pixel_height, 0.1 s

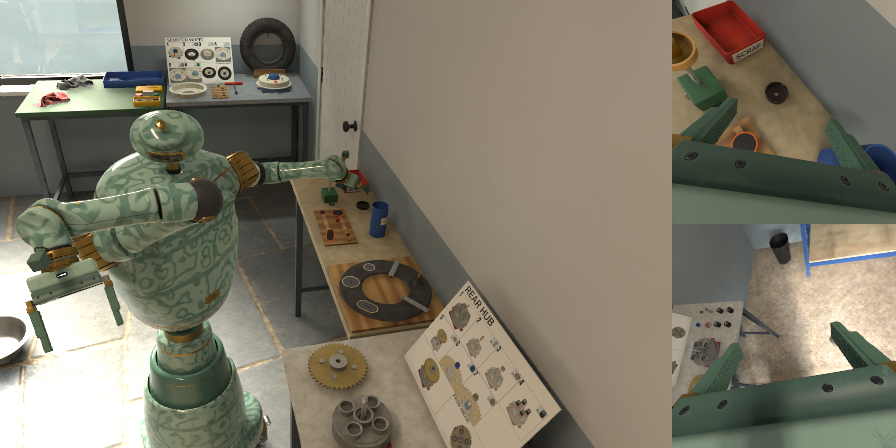R -416 687 666, 40 73 -56, -87 11 -48, 110. L 122 984 1790, 42 68 59, 83 -3 -56, 110. Base. Camera 1131, 3 54 84, 100 -5 0

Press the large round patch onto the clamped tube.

R083331444 L342192113477497519500 B500500500
